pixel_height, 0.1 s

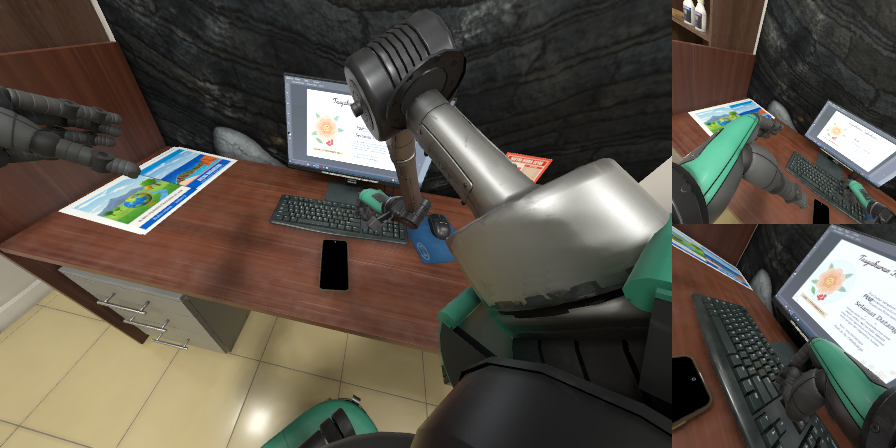R 110 471 532, -21 92 33, -49 -39 78, 0, tips 21 44 80, 17 47 124, 6 44 74, -10 40 66, -22 39 59. L -244 136 250, 65 50 57, 63 7 -77, 96, tips 15 12 123, 21 -106 124, 4 -106 125, -13 -107 122, -28 -104 102. Camera 525, 6 70 71, 100 -8 0

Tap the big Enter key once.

R363208092500500500500t500500501i500501501m500500501r500500500l500500500 L114142389
